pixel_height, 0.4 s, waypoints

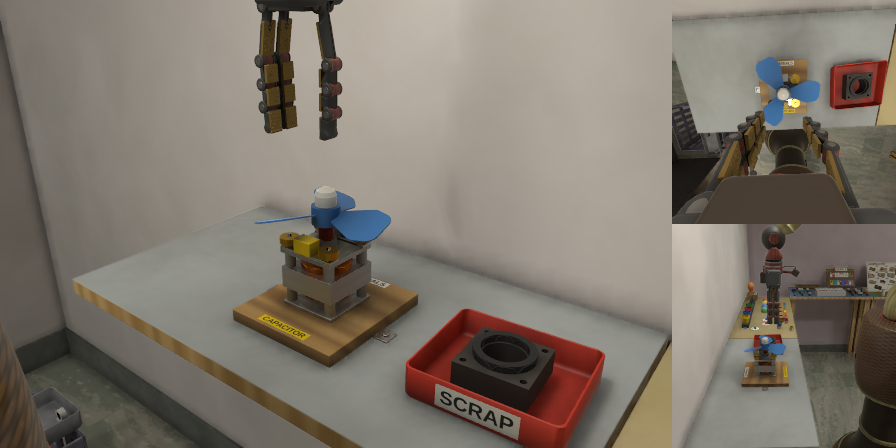R -39 148 681, 1 100 1, 76 0 -64, 62. Camera 422, -1 38 92, 100 1 0

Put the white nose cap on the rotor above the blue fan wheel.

R287098299499500501508
